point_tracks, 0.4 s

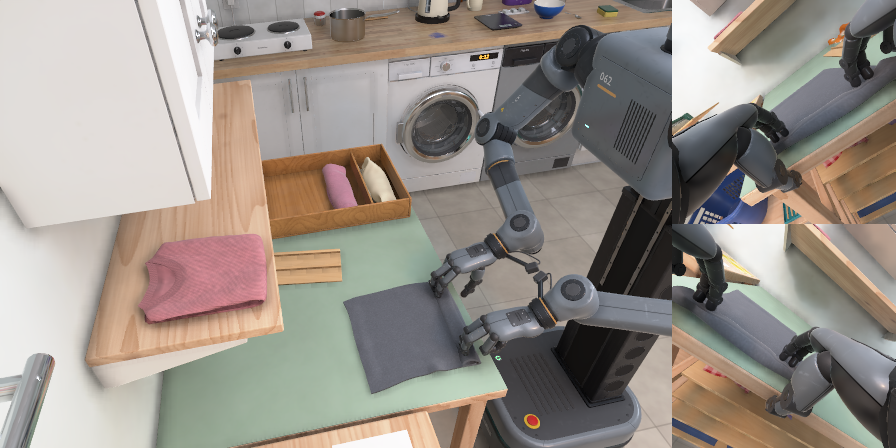R 281 163 1138, -29 79 54, -94 -12 -33, 59, tips 17 9 124, 27 85 125, 6 85 125, -13 40 66. L 313 264 1014, -30 75 59, 94 11 33, 57, tips 17 -11 124, 27 -85 125, 6 -86 125, -13 -40 67. Base. Camera 1699, -5 -77 -64
0: (472.9, 252.6, 1.074)
1: (464.7, 291.4, 1.151)
2: (436.6, 288.9, 1.125)
3: (0.017, 0.009, 0.124)
4: (0.027, 0.085, 0.125)
5: (0.006, 0.085, 0.125)
6: (-0.013, 0.040, 0.066)
10: (508.7, 309.5, 0.943)
11: (494.7, 345.7, 1.027)
12: (464.8, 344.7, 1.001)
13: (0.017, -0.011, 0.124)
14: (0.027, -0.085, 0.125)
15: (0.006, -0.086, 0.125)
16: (-0.013, -0.040, 0.067)
base: (0.000, 0.000, 0.000)

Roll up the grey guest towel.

0: (477.8, 253.1, 1.078)
1: (464.3, 291.8, 1.152)
2: (441.0, 288.4, 1.128)
3: (0.017, 0.014, 0.124)
4: (0.027, 0.080, 0.125)
5: (0.006, 0.079, 0.125)
10: (514.5, 310.5, 0.948)
11: (494.8, 346.7, 1.028)
12: (469.6, 344.5, 1.003)
13: (0.017, -0.017, 0.123)
14: (0.027, -0.081, 0.125)
15: (0.006, -0.082, 0.124)
16: (-0.013, -0.040, 0.068)
